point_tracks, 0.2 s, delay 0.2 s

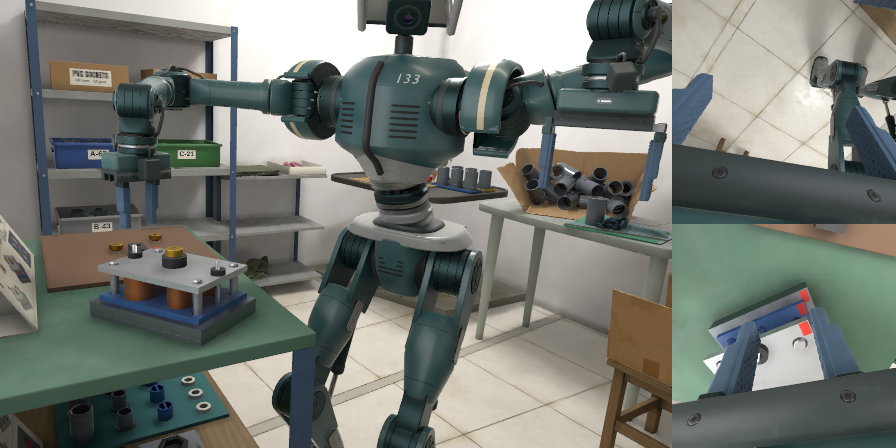R -361 -9 928, -7 97 22, 56 -15 81, 42. L 339 -52 670, -6 97 22, -83 -17 53, 110. Base. Camera 361, 5 -97 -22
0: (136.2, 152.0, 0.901)
1: (122.1, 220.3, 0.903)
2: (152.1, 215.6, 0.953)
10: (607.7, 90.1, 0.643)
11: (540.2, 177.9, 0.704)
12: (648.8, 190.5, 0.635)
base: (0.000, 0.000, 0.000)

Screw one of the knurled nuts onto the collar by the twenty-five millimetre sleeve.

0: (141.7, 150.6, 0.994)
1: (129.0, 212.5, 0.995)
2: (155.8, 208.6, 1.046)
10: (607.7, 90.4, 0.643)
11: (540.2, 178.2, 0.704)
12: (648.8, 190.8, 0.635)
